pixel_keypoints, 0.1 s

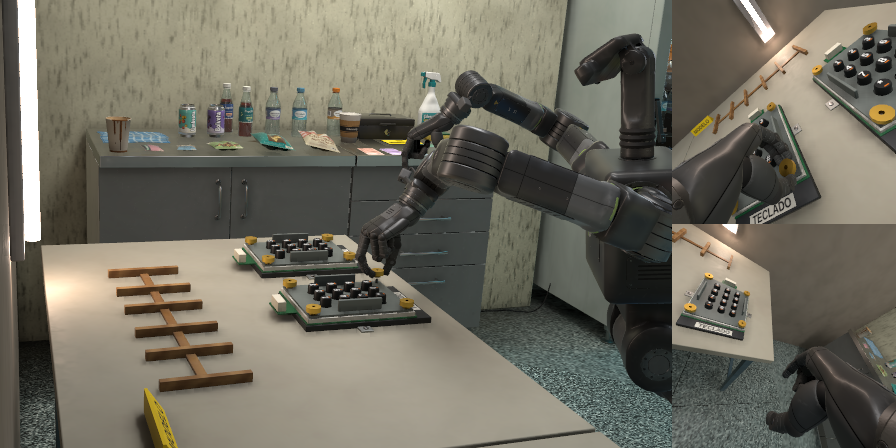R 204 -132 2088, -6 97 25, -99 -9 12, 35, tips 15 12 125, 15 81 125, 6 44 74, -10 40 66, -22 40 59. L 83 89 1729, -6 97 24, 93 -4 37, 19, tips 15 -30 124, 24 -65 125, 6 -64 125, -10 -43 56, -22 -42 51. Base. Camera 568, 6 -97 -25

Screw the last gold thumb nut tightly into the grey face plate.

R588341500t500500500m500500500r500500499l500500500 L545481500547568498535569501t501489497i499507498m501505498r500501500l500500500 B500500500
